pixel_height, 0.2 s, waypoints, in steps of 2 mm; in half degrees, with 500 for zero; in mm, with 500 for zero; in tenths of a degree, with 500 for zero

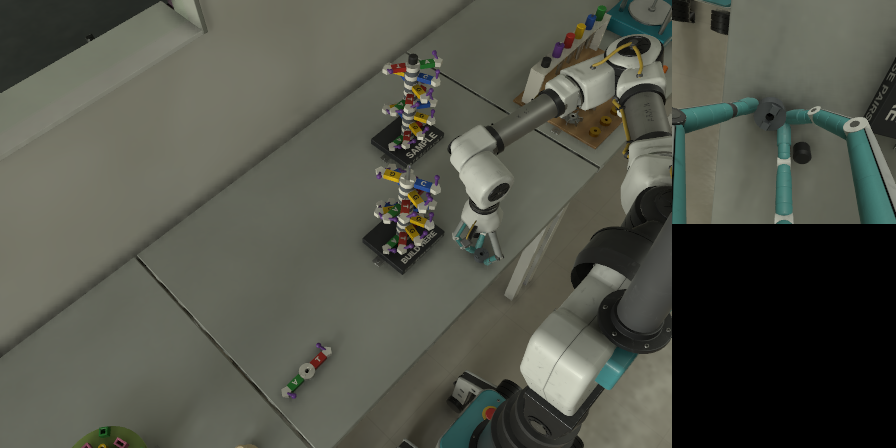R 264 1161 675, 9 99 5, -49 -1 87, 21, tips 0 -37 199, 6 3 200, -6 3 199. Base. Camera 1936, -5 84 55, 100 6 0

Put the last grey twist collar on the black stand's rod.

R477244396500500500485t500508499i498494498m502495498 B500500500
